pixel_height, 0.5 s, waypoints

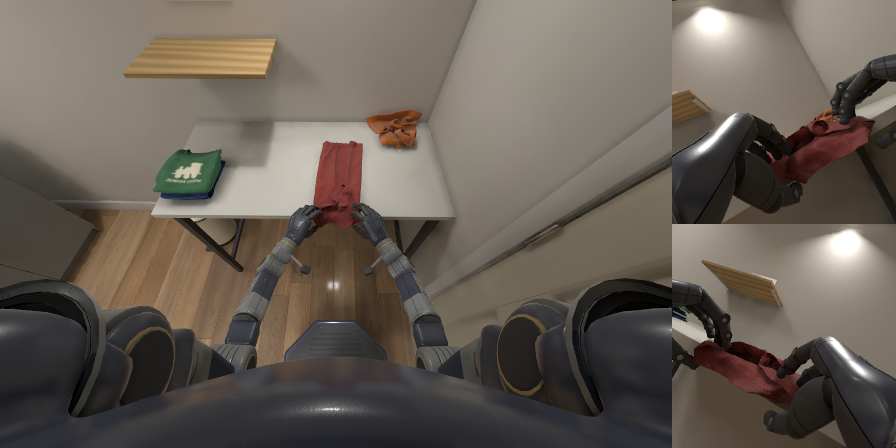R 67 694 418, -51 55 66, -18 -82 54, 55, tips 15 14 125, 21 71 125, 4 96 125, -13 73 122, -28 90 109. L -64 694 421, 51 55 66, -18 82 -54, 37, tips 15 -19 124, 21 -70 125, 4 -71 125, -13 -71 121, -28 -70 109. Base. Head 0 60. Camera 695, 0 87 50, 100 0 0

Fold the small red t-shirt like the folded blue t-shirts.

R354218007500500500488t500507500i500489500m500500500r500488500l500500500 L317217008500500500482t500491500i500510500m500510500r500508500l500510500 B500500500 E500499
